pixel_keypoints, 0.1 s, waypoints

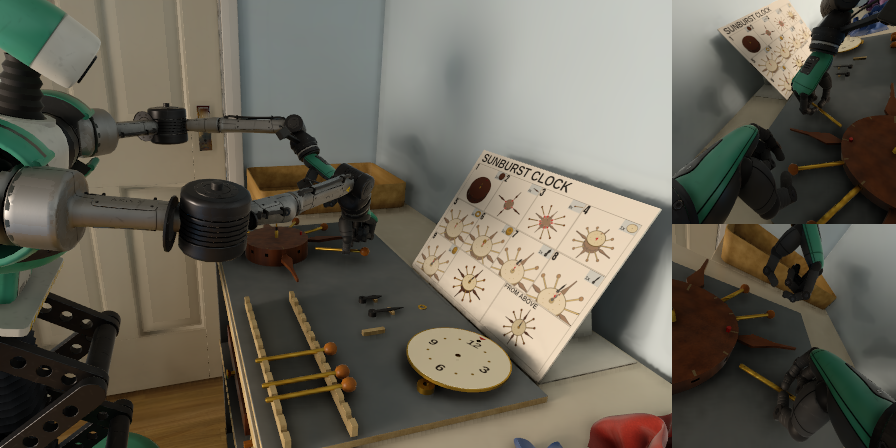R 28 66 1067, -7 94 34, 22 -32 92, 0, tips 18 37 106, 19 53 108, 7 45 62, -10 43 56, -22 42 51. L -40 -42 1195, -14 98 11, -92 -17 35, 7, tips 17 -31 107, 18 -63 108, 7 -44 74, -10 -40 66, -21 -39 60. Base. Camera 457, 3 -94 -34

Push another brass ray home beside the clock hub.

R515467500510545497512538503t500504498i501495496m500499501r500500500l500500500 L490404500477473501489475499t500500500i500501500m500500499r500500500l500500500 B500499500
